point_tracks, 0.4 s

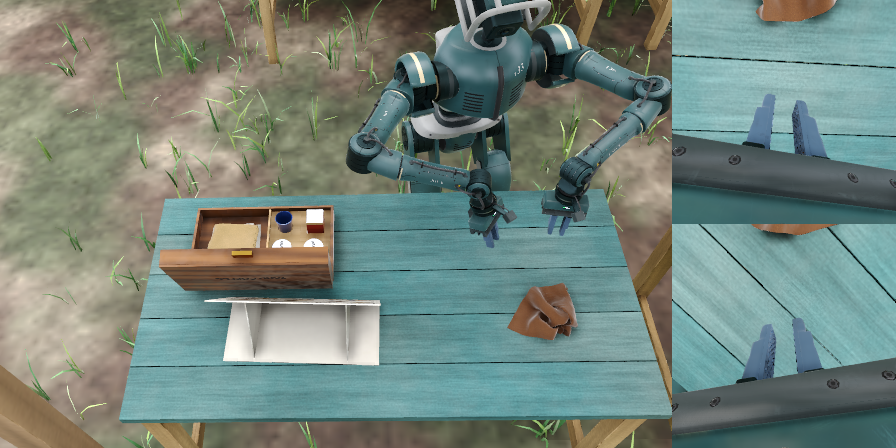R 429 43 1686, 33 69 64, -56 69 -45, 20. L 607 16 1696, 2 71 71, -98 -12 14, 20. Base. Camera 1558, -4 -58 -82
0: (483.9, 207.8, 1.608)
1: (494.7, 233.6, 1.695)
2: (488.3, 243.9, 1.676)
10: (566.1, 196.8, 1.611)
11: (547.7, 228.0, 1.699)
12: (562.9, 229.7, 1.693)
base: (0.000, 0.000, 0.000)

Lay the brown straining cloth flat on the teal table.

0: (493.8, 234.7, 1.575)
1: (504.4, 259.6, 1.662)
2: (497.9, 270.4, 1.643)
10: (571.5, 213.6, 1.595)
11: (552.7, 244.2, 1.683)
12: (568.0, 246.0, 1.677)
